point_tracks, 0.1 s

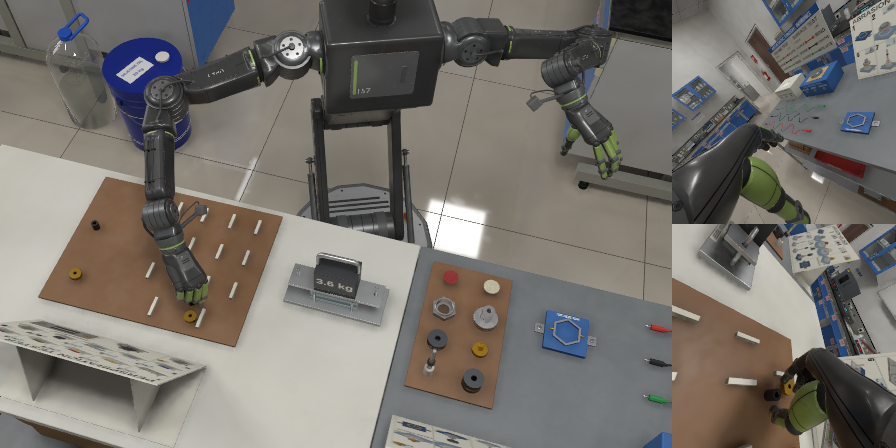R -344 170 1648, -21 70 68, 71 59 -39, 20, tips 15 22 124, 16 71 126, 6 44 74, -10 40 66, -22 39 60. L 571 -142 1601, 14 71 69, -60 -50 63, 96, tips 15 12 123, 21 -106 124, 4 -106 125, -13 -107 122, -28 -104 102. Base. Camera 1510, 2 -56 -83
0: (192.8, 261.3, 1.566)
1: (184.1, 289.7, 1.656)
2: (194.8, 300.4, 1.641)
3: (0.015, 0.022, 0.124)
4: (0.016, 0.071, 0.126)
5: (0.006, 0.044, 0.074)
6: (-0.010, 0.040, 0.066)
7: (-0.022, 0.039, 0.060)
10: (589.6, 118.9, 1.518)
11: (563.5, 150.5, 1.638)
12: (605.1, 172.7, 1.565)
13: (0.015, 0.012, 0.123)
14: (0.021, -0.106, 0.124)
15: (0.004, -0.106, 0.125)
16: (-0.013, -0.107, 0.122)
17: (-0.028, -0.104, 0.102)
base: (0.000, 0.000, 0.000)

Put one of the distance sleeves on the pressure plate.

0: (193.7, 263.7, 1.576)
1: (185.0, 291.9, 1.666)
2: (195.6, 302.4, 1.650)
3: (0.015, 0.023, 0.124)
4: (0.015, 0.071, 0.125)
5: (0.006, 0.044, 0.073)
7: (-0.021, 0.039, 0.060)
10: (589.6, 118.9, 1.519)
11: (563.5, 150.5, 1.638)
12: (605.1, 172.7, 1.565)
